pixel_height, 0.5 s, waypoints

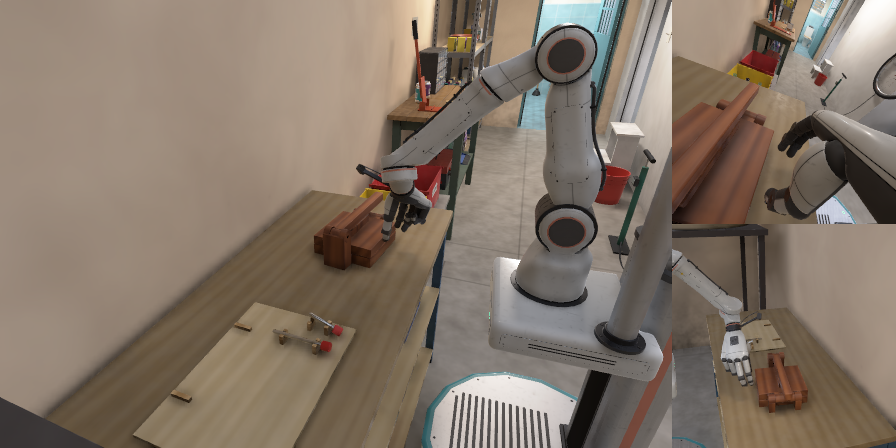R 163 617 1122, -18 98 9, 60 4 80, 70, tips 21 21 177, 34 112 178, 9 112 178, -14 57 94, -30 55 84. Base. Camera 710, -1 47 88, 100 3 0

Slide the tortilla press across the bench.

R391242046501499499499t500500500i500500500m500500500r500500500l500500500 B500500500
